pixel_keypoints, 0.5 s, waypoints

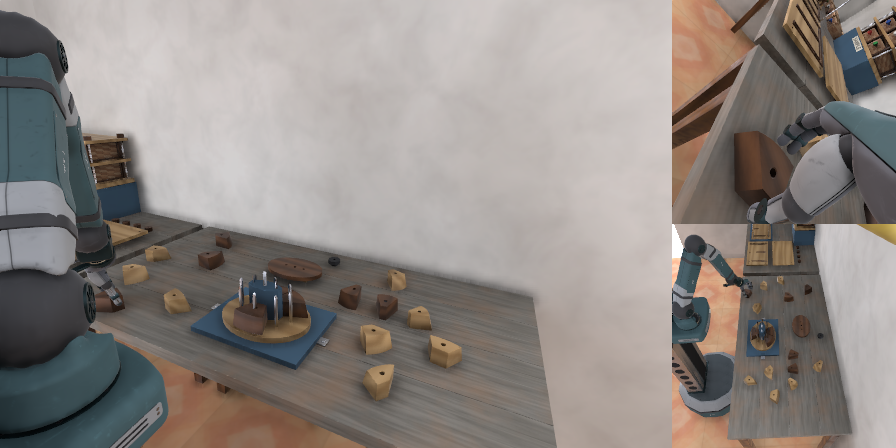R -563 174 874, 15 85 50, -71 -26 65, 69, tips 15 5 125, 24 89 125, 7 89 126. Base. Camera 514, 3 -94 -34

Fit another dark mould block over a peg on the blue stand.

R263528506275607479276579502t500498500i500502500m500502500 B500500500
